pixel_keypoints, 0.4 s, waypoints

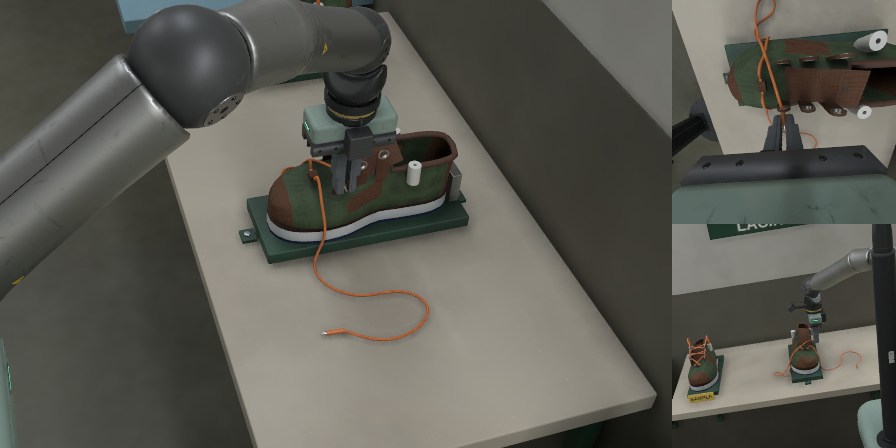R 11 -56 1250, -6 71 70, 95 -18 27, 5. Camera 932, 5 -73 -68

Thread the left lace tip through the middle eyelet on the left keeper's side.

R494417474481521477496519475
